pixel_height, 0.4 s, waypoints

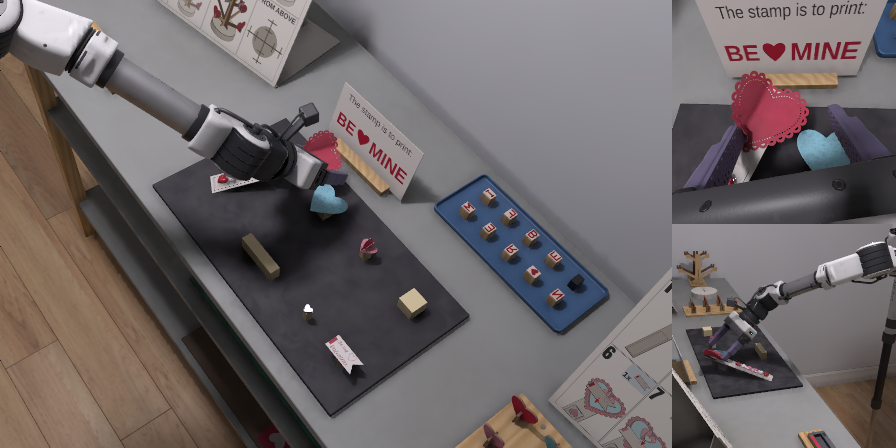R 57 962 781, 53 69 50, 76 -12 -64, 85. Base. Camera 1040, 7 82 57, 100 -9 0

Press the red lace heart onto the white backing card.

R307150069490479499500 B500500500
